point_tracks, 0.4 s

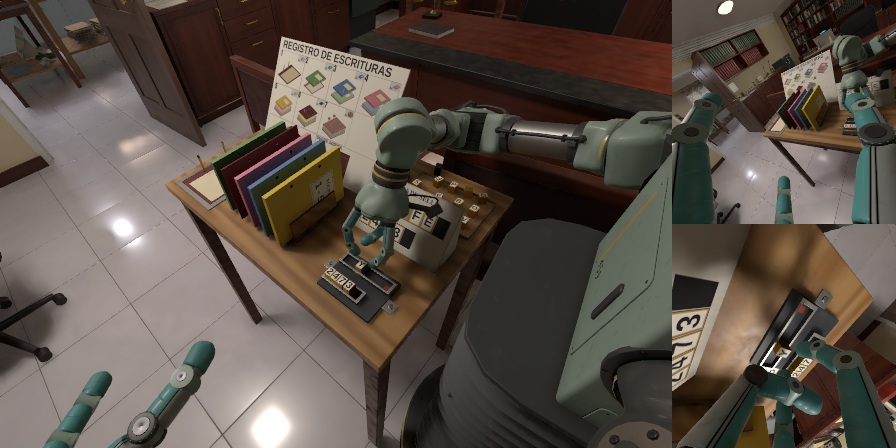R 65 54 626, -16 84 52, -64 31 -70, 35, tips 0 28 102, 21 12 147, -21 12 147. L -185 100 252, 7 -69 72, 100 1 -8, 142, tips 0 82 147, 71 -41 147, -71 -41 147. Camera 1411, -8 -68 -73
0: (383.5, 195.7, 0.564)
1: (376.7, 245.7, 0.646)
2: (360.2, 256.4, 0.607)
3: (0.000, 0.028, 0.102)
4: (0.021, 0.012, 0.147)
5: (-0.021, 0.012, 0.147)
10: (-46.8, 584.0, 0.165)
11: (196.5, 357.9, 0.245)
12: (0.1, 348.0, 0.258)
13: (0.000, 0.082, 0.147)
14: (0.071, -0.041, 0.147)
15: (-0.071, -0.041, 0.147)

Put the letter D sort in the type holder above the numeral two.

0: (432.0, 145.5, 0.503)
1: (413.8, 201.7, 0.596)
2: (402.7, 215.0, 0.555)
3: (0.000, 0.029, 0.102)
10: (-46.6, 584.1, 0.165)
11: (196.9, 357.8, 0.245)
12: (0.3, 347.9, 0.258)
